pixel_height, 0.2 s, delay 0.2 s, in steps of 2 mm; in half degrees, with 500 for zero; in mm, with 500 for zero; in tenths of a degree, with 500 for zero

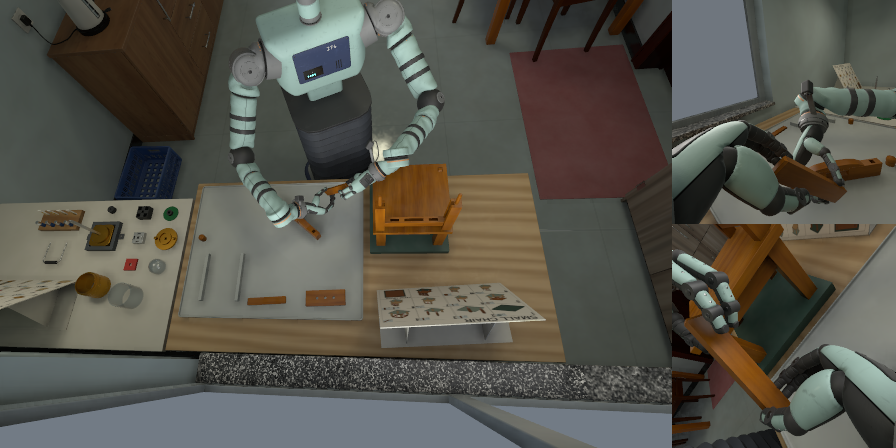R -158 1090 559, 46 16 87, 61 65 -44, 21, tips 13 21 105, 18 55 105, 4 55 106. L -93 1022 544, -65 73 24, 48 15 86, 32, tips 13 -17 105, 18 -62 106, 4 -62 105. Base. Camera 2007, -11 92 37, 99 12 0

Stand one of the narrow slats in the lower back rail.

R328192459500500500485t501514496i500492498m501495498 L343186492500500500491t500494500i500506500m500504500 B500500500
